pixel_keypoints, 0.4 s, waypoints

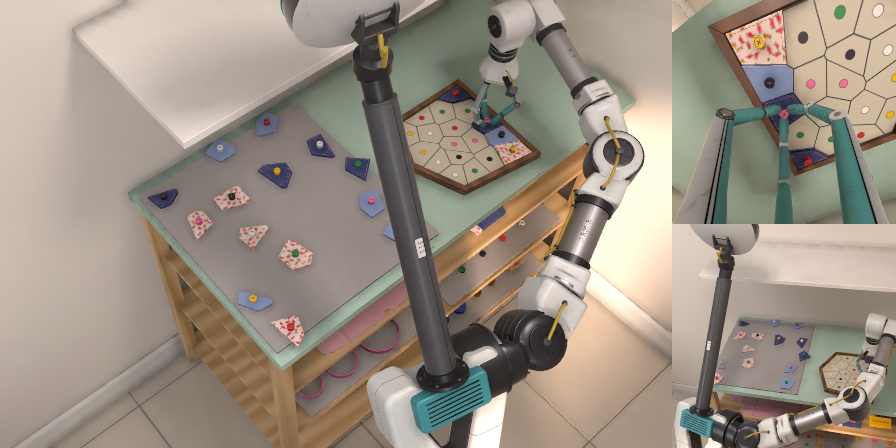R 353 -244 1911, -1 58 81, -95 -26 18, 11, tips 0 -12 199, 10 6 199, -11 6 199. Base. Camera 1445, 0 -58 -81

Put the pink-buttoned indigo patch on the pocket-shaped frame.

R657282494658341494642335495t500497500i503502500m497501500 B500500500
